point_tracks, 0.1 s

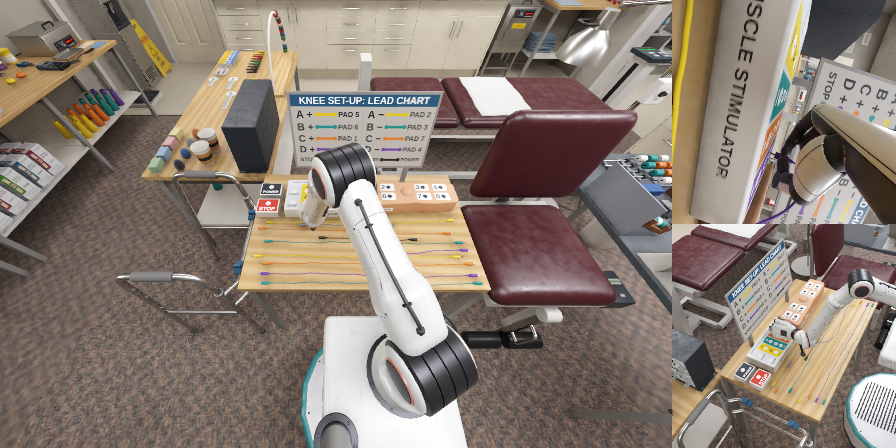R 46 -166 1070, 79 -16 60, -49 -74 45, 0, tips 26 54 154, 26 80 157, 9 64 89, -14 61 79, -31 60 72. Base. Head 0 54. Camera 864, 0 -58 -81
0: (323.2, 187.6, 0.999)
1: (346.4, 187.1, 1.066)
2: (344.1, 184.1, 1.075)
3: (0.026, 0.054, 0.154)
4: (0.026, 0.080, 0.157)
5: (0.009, 0.064, 0.089)
6: (-0.014, 0.061, 0.079)
7: (-0.031, 0.060, 0.072)
base: (0.000, 0.000, 0.000)
head: (0.001, 0.951)

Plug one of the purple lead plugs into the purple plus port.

0: (323.2, 186.1, 0.991)
1: (346.6, 185.7, 1.058)
2: (344.2, 182.6, 1.067)
3: (0.028, 0.071, 0.145)
4: (0.029, 0.064, 0.148)
7: (-0.031, 0.060, 0.071)
